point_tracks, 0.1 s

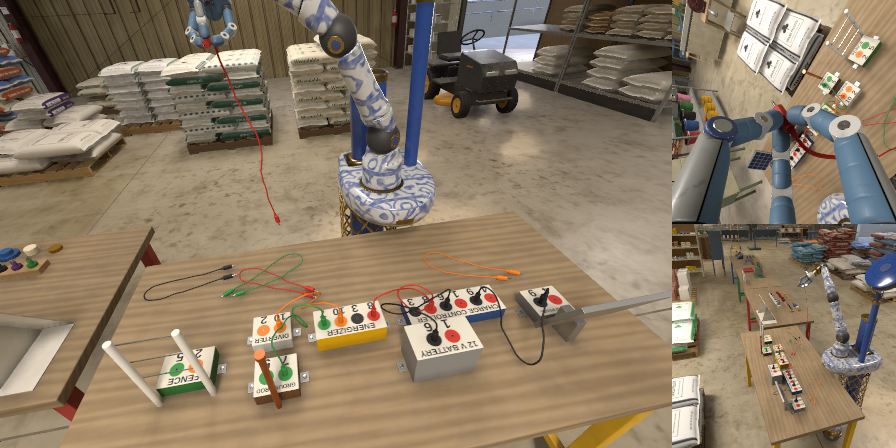R -244 -354 573, 12 95 -28, 0 28 96, 8, tips 0 -10 145, 12 5 146, -12 4 146. Base. Camera 714, -6 -80 -60
0: (206.6, -9.8, 0.606)
1: (203.4, 30.2, 0.559)
2: (209.4, 43.0, 0.586)
3: (0.000, -0.010, 0.145)
4: (0.012, 0.005, 0.146)
5: (-0.012, 0.004, 0.146)
base: (0.000, 0.000, 0.000)

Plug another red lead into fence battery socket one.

0: (206.8, -9.8, 0.606)
1: (204.5, 32.1, 0.563)
2: (208.7, 41.3, 0.583)
3: (0.000, -0.007, 0.143)
4: (0.002, 0.001, 0.141)
5: (-0.001, 0.001, 0.140)
